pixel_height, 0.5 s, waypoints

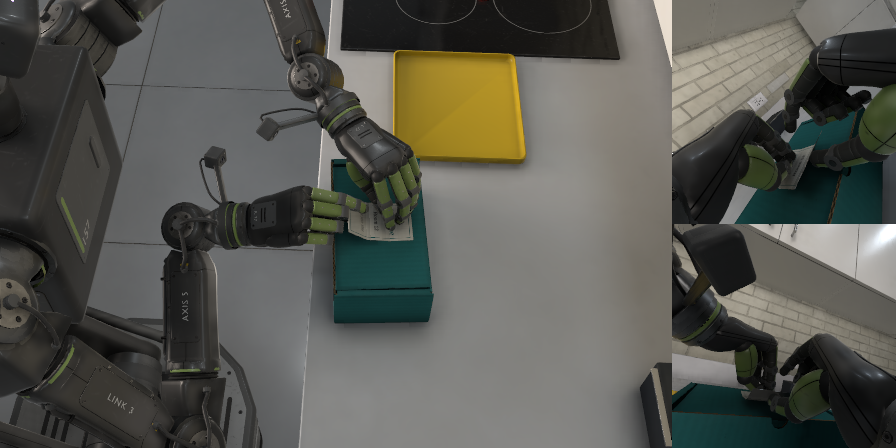R 25 914 679, 92 37 15, 40 -86 -31, 16, tips 16 24 124, 15 68 125, 6 43 74, -10 40 66, -21 39 59. L 80 936 685, 35 81 -47, -47 58 66, 0, tips 14 -43 120, 21 -50 125, 4 -49 126, -12 -47 121, -28 -49 109. Base. Camera 1023, 0 81 59, 100 0 0

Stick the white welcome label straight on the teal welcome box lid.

R345211110500500500499t498501500i500500500m500500499r500500500l500500499 L389220082500500501500t502504502i499503498m500502499r500500500l500500500 B500500500
